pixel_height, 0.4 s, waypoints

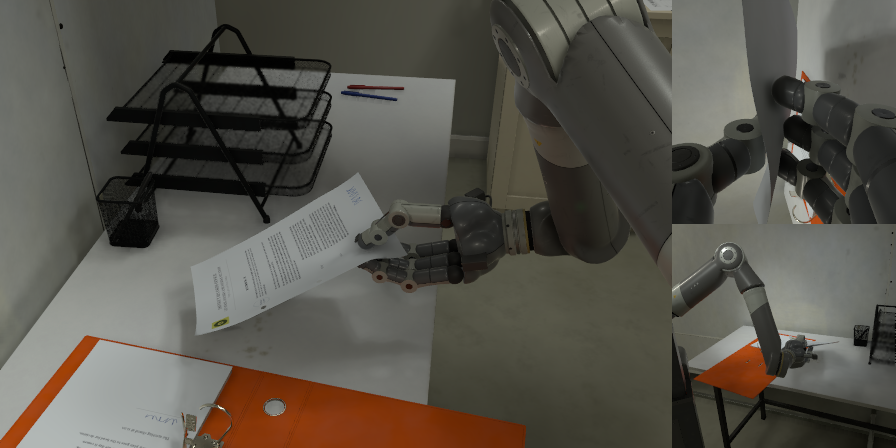R 46 594 799, -96 23 15, 23 97 -4, 0, tips 0 -13 177, 30 0 177, 0 9 180, -30 1 178. Camera 752, -1 57 82, 100 1 0

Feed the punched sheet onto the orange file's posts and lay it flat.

R308256158500474500500t500507498i500500500m500493497r500500500
